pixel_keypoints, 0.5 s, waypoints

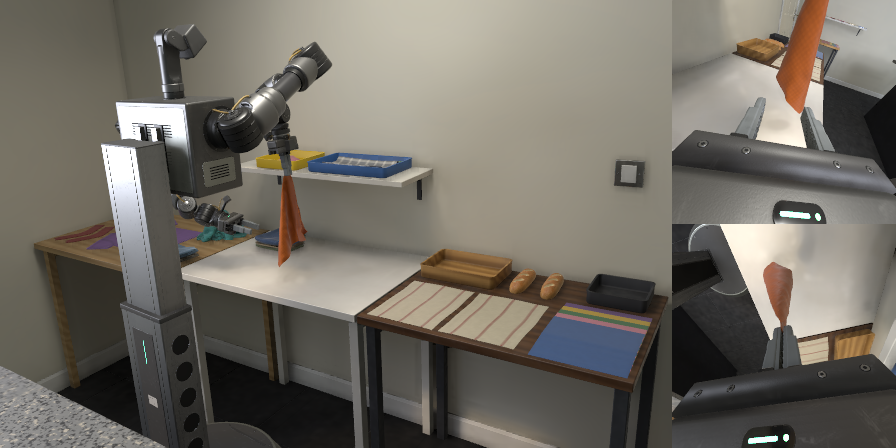R -171 -184 2160, 17 96 21, 59 -27 76, 2. L -317 19 2313, 92 26 -30, -37 29 -89, 50. Base. Camera 1645, -6 -96 -29

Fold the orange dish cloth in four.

R445372500450422502452421498 L389494500 B500500500
